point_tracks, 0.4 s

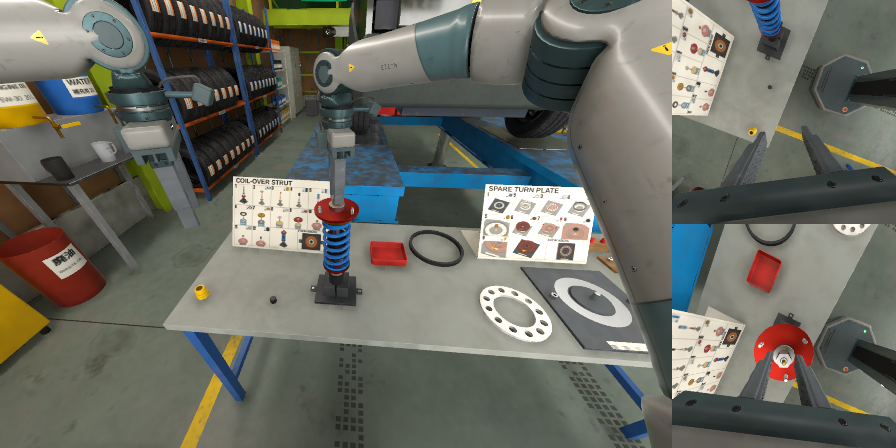R 2 -74 572, 0 81 59, 21 57 -79, 38. L -279 -24 432, 0 81 59, 44 53 -72, 62. Base. Head 0 36. Camera 663, 0 -81 -59
0: (335.7, 146.4, 0.501)
1: (333.3, 188.7, 0.595)
2: (338.2, 199.4, 0.549)
10: (161.9, 147.8, 0.361)
11: (189.4, 221.5, 0.402)
12: (190.7, 200.5, 0.462)
base: (0.000, 0.000, 0.000)
head: (0.000, 0.627)

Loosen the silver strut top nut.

0: (335.9, 146.3, 0.502)
1: (336.6, 188.6, 0.595)
2: (335.1, 199.5, 0.549)
10: (161.8, 147.8, 0.361)
11: (189.3, 221.5, 0.402)
12: (190.6, 200.5, 0.462)
